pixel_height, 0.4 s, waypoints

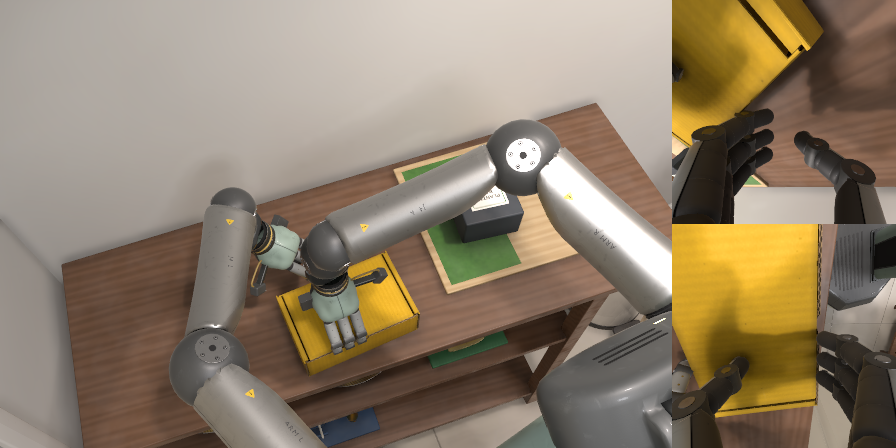R -65 1131 471, 2 100 -6, 39 -6 -92, 70, tips 0 -46 145, 23 41 147, 0 42 146, -23 41 146. L -134 1159 608, 40 90 14, -84 31 44, 20, tips 0 20 145, 23 -19 147, 0 -18 147, -23 -18 147. Base. Camera 1226, -5 86 51, 100 6 0

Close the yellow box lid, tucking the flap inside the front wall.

R337323095498500499495t500504501i500502500m500500500r500502500 L302262067500500500500t500500500i500497501m500501500r500501500 B500500500
